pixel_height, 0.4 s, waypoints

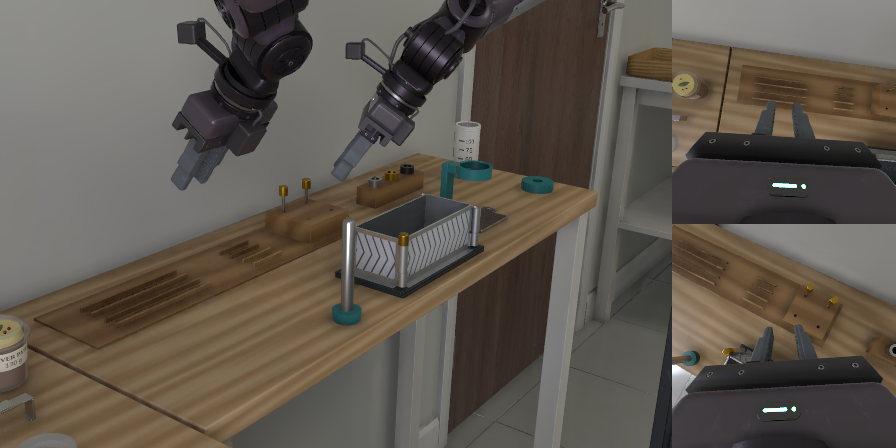R 18 378 1277, -57 82 5, 9 0 100, 31. L -162 320 1036, -47 82 32, 57 0 82, 24. Base. Camera 503, 1 34 94, 100 -2 0

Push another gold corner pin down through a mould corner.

R310157109500522498500 L191173184 B500500500
